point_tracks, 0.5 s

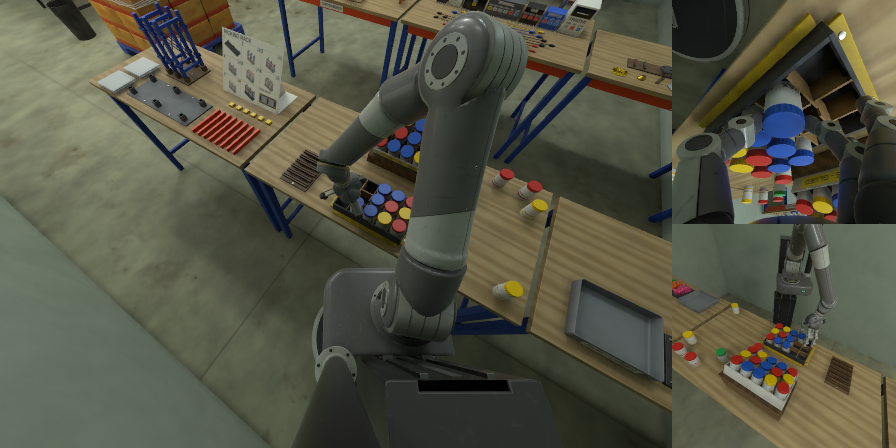R 82 -89 895, 33 32 89, -23 -89 40, 47, tips 0 -37 175, 30 95 176, 0 34 177, -30 94 176. Base. Camera 858, 0 -45 -89
0: (347.2, 187.0, 0.789)
1: (357.9, 208.0, 0.882)
2: (353.4, 193.8, 0.909)
3: (0.000, -0.037, 0.175)
4: (0.030, 0.095, 0.176)
5: (0.000, 0.034, 0.177)
6: (-0.030, 0.094, 0.176)
base: (0.000, 0.000, 0.000)

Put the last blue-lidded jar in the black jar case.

0: (347.2, 188.6, 0.797)
1: (358.0, 210.1, 0.889)
2: (353.0, 194.2, 0.919)
3: (0.000, -0.041, 0.176)
5: (0.000, 0.039, 0.178)
6: (-0.030, 0.095, 0.176)
